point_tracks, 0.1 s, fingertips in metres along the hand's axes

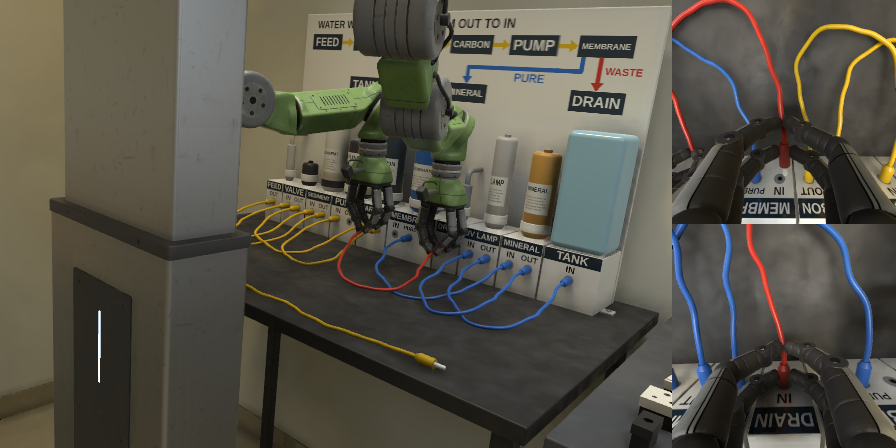R 215 48 1237, -6 97 24, -74 -20 64, 0, tips 19 -8 147, 18 7 148, -18 11 146, -18 -12 145. L 68 0 1271, -5 97 25, -74 -21 64, 0, tips 19 6 147, 18 -10 148, -18 -11 146, -18 13 146. Base. Camera 351, 9 -97 -21
0: (443.1, 189.8, 1.209)
1: (441.1, 247.0, 1.230)
2: (433.0, 244.8, 1.243)
3 thumb: (0.019, -0.008, 0.147)
4 index: (0.018, 0.007, 0.148)
5 middle: (-0.018, 0.011, 0.146)
6 ring: (-0.018, -0.012, 0.145)
10: (370.2, 168.1, 1.240)
11: (362.9, 222.1, 1.277)
12: (370.0, 224.1, 1.264)
13 thumb: (0.019, 0.006, 0.147)
14 index: (0.018, -0.010, 0.148)
15 middle: (-0.018, -0.011, 0.146)
16 ring: (-0.018, 0.013, 0.146)
base: (0.000, 0.000, 0.000)

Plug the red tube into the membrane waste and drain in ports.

0: (446.7, 187.8, 1.219)
1: (444.9, 244.4, 1.242)
2: (436.8, 242.2, 1.255)
3 thumb: (0.019, 0.032, 0.114)
4 index: (0.018, -0.047, 0.094)
5 middle: (-0.018, -0.040, 0.101)
6 ring: (-0.018, 0.037, 0.102)
10: (371.1, 168.6, 1.243)
11: (363.6, 222.5, 1.279)
12: (370.7, 224.5, 1.266)
13 thumb: (0.019, -0.021, 0.131)
14 index: (0.018, 0.028, 0.123)
15 middle: (-0.018, 0.022, 0.125)
16 ring: (-0.018, -0.020, 0.126)
